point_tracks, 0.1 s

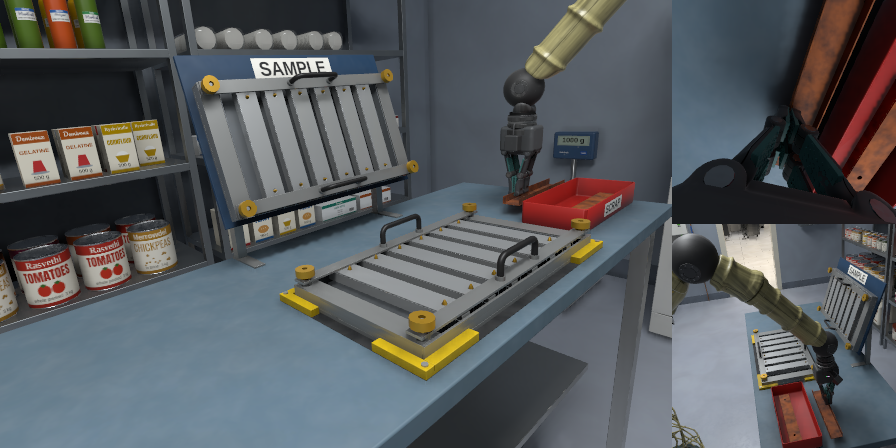R 446 -90 1021, 8 95 29, 65 17 -74, 1. Base. Camera 295, -8 -95 -29
0: (520.2, 136.4, 0.986)
1: (513.6, 185.8, 1.029)
2: (521.9, 186.7, 1.013)
base: (0.000, 0.000, 0.000)

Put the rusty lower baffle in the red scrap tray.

0: (526.6, 125.6, 0.966)
1: (519.8, 176.5, 1.008)
2: (528.1, 177.2, 0.994)
